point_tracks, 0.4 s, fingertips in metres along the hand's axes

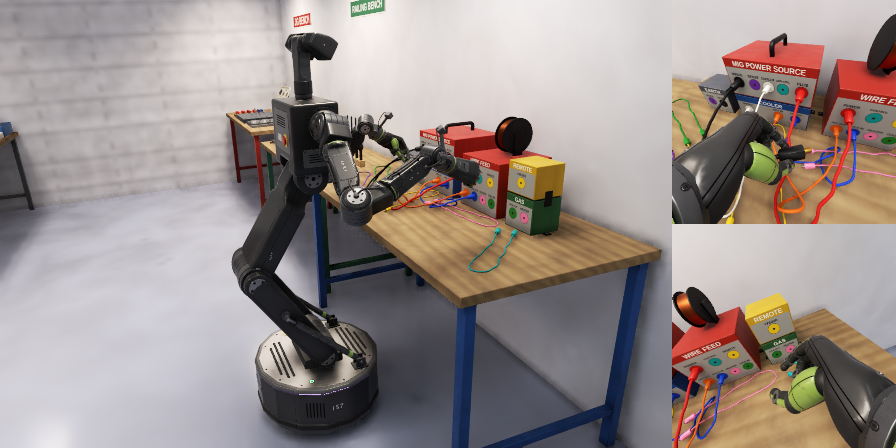R 432 -155 1628, 20 30 93, 97 4 -22, 18, tips 15 23 125, 15 70 126, 6 44 75, -10 40 67, -22 39 60. L 290 -272 2025, 52 85 -5, -58 31 -75, 6, tips 13 -33 124, 16 -63 125, 7 -45 63, -10 -43 56, -22 -42 51. Base. Camera 1457, -5 -94 -34
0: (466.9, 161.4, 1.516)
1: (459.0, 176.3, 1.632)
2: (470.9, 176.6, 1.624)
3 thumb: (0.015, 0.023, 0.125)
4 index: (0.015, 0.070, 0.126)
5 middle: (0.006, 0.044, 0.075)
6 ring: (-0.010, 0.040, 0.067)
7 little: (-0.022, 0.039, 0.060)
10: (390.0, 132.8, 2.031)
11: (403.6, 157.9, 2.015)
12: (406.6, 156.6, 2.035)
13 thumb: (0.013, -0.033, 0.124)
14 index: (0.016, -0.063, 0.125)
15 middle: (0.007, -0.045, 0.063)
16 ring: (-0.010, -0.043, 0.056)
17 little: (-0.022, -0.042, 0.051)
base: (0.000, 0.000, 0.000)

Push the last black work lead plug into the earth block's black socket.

0: (466.7, 161.3, 1.516)
1: (458.8, 176.3, 1.633)
2: (470.8, 176.5, 1.624)
5 middle: (0.006, 0.044, 0.074)
6 ring: (-0.010, 0.041, 0.066)
7 little: (-0.021, 0.039, 0.059)
10: (387.2, 121.2, 2.111)
11: (401.7, 144.9, 2.106)
12: (403.3, 144.0, 2.123)
13 thumb: (0.020, -0.073, 0.103)
14 index: (0.024, -0.024, 0.104)
16 ring: (-0.010, -0.042, 0.057)
17 little: (-0.022, -0.042, 0.050)
